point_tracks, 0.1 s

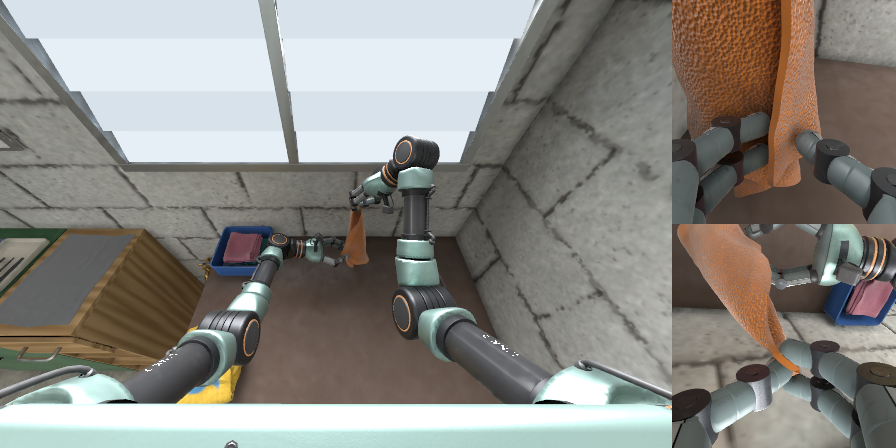R 66 -55 661, -43 38 82, -88 0 -47, 0, tips 0 -3 141, 12 5 144, -12 5 144. L 30 102 804, 93 12 35, 15 76 -63, 16, tips 0 16 145, 12 -17 147, -12 -16 147. Base. Head 0 50. Camera 858, 0 -64 -77
0: (381.9, 182.9, 0.563)
1: (360.2, 204.5, 0.666)
2: (354.5, 204.2, 0.657)
3: (0.000, -0.003, 0.141)
4: (0.012, 0.005, 0.144)
5: (-0.012, 0.005, 0.144)
10: (311.0, 249.0, 0.761)
11: (344.1, 255.7, 0.792)
12: (342.5, 247.4, 0.815)
13: (0.000, 0.016, 0.145)
14: (0.012, -0.017, 0.147)
15: (-0.012, -0.016, 0.147)
base: (0.000, 0.000, 0.000)
head: (0.001, 0.874)

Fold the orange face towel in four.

0: (381.9, 182.8, 0.563)
1: (360.2, 204.5, 0.666)
2: (354.5, 204.2, 0.656)
3: (0.000, 0.017, 0.128)
4: (0.012, -0.012, 0.134)
5: (-0.012, -0.013, 0.134)
10: (310.9, 248.6, 0.762)
11: (343.9, 254.3, 0.796)
12: (342.6, 247.9, 0.813)
13: (0.000, 0.012, 0.145)
14: (0.012, -0.012, 0.146)
15: (-0.012, -0.011, 0.147)
head: (0.001, 0.872)
